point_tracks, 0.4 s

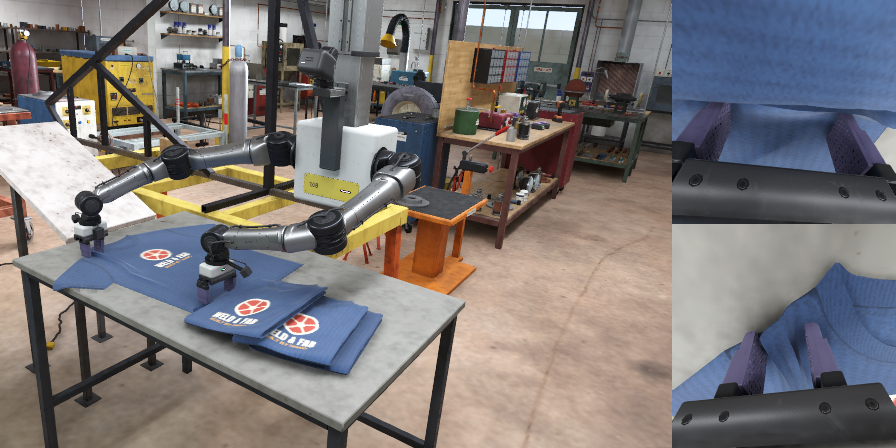R -836 94 1845, -7 94 32, 47 -25 84, 40. L -356 207 1605, -7 94 32, -55 23 -80, 94. Base. Camera 762, 7 -94 -32
0: (89.0, 217.3, 1.806)
1: (84.1, 253.0, 1.820)
2: (99.1, 247.8, 1.871)
10: (216.1, 255.3, 1.567)
11: (201.8, 299.0, 1.559)
12: (229.4, 286.2, 1.651)
base: (0.000, 0.000, 0.000)

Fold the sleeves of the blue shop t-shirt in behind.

0: (89.3, 217.9, 1.807)
1: (85.1, 253.3, 1.823)
2: (98.6, 248.6, 1.869)
10: (216.3, 255.5, 1.566)
11: (202.0, 299.2, 1.559)
12: (229.6, 286.3, 1.651)
